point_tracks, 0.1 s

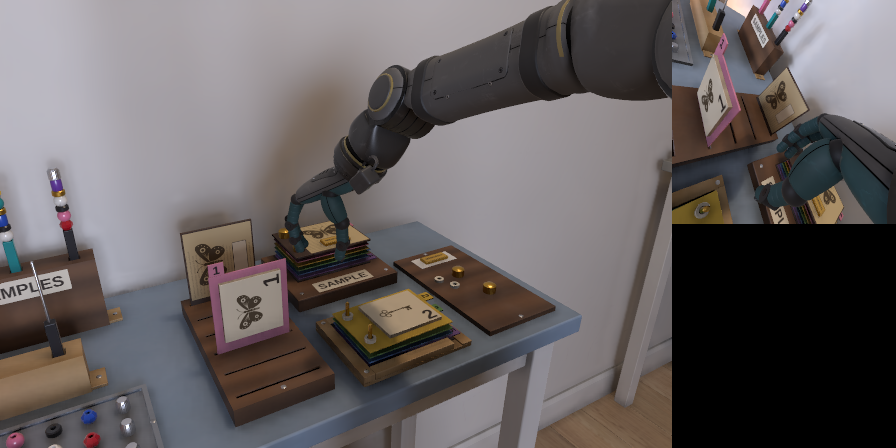R -22 29 654, 2 92 40, -87 -18 46, 45, tips 13 9 105, 17 65 105, 3 67 105. Base. Camera 399, -2 -92 -40
0: (314.3, 154.9, 0.606)
1: (339.7, 251.4, 0.639)
2: (296.3, 241.0, 0.669)
3: (0.013, 0.009, 0.105)
4: (0.017, 0.065, 0.105)
5: (0.003, 0.067, 0.105)
base: (0.000, 0.000, 0.000)

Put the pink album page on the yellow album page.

0: (270.3, 115.0, 0.588)
1: (288.7, 216.1, 0.624)
2: (264.4, 206.3, 0.653)
3: (0.013, 0.020, 0.105)
4: (0.017, 0.060, 0.105)
5: (0.003, 0.055, 0.105)
